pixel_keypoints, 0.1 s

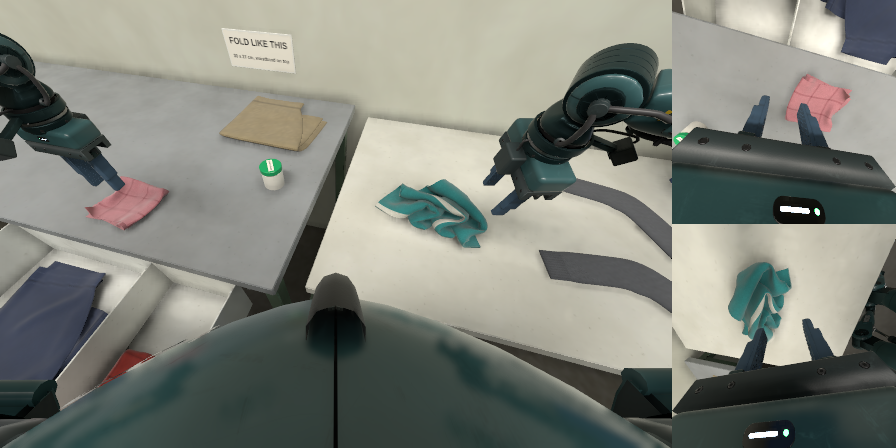R 282 -52 457, 0 43 90, -1 90 -43, 50. L -440 -83 494, 1 61 79, -97 -19 16, 40. Base. Head 0 52. Camera 1331, 0 -61 -79

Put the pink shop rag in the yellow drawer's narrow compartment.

R707383500 L223354534261433528288442527 B500500500
